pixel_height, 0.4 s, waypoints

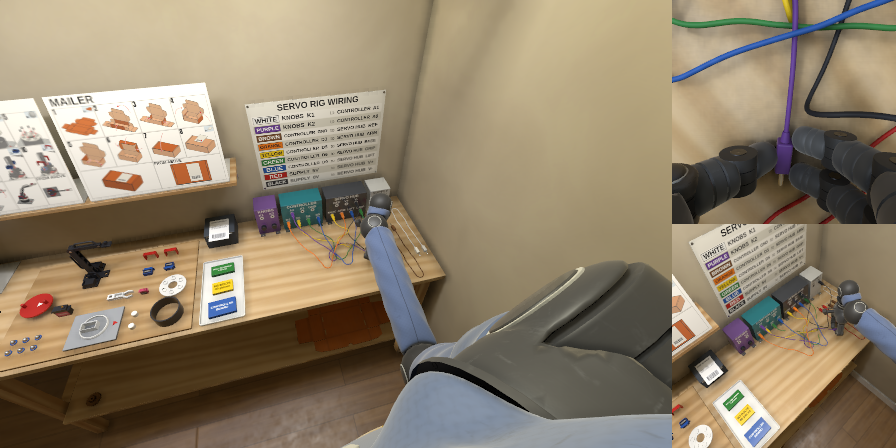R 147 924 750, 0 100 0, 50 0 87, 9, tips 0 -17 174, 15 15 176, -15 15 176. Base. Head -34 45. Camera 944, 0 71 71, 100 0 0

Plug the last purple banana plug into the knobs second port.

R372253020500501500491t500505499i500495499m500496499 B500500500 E501500
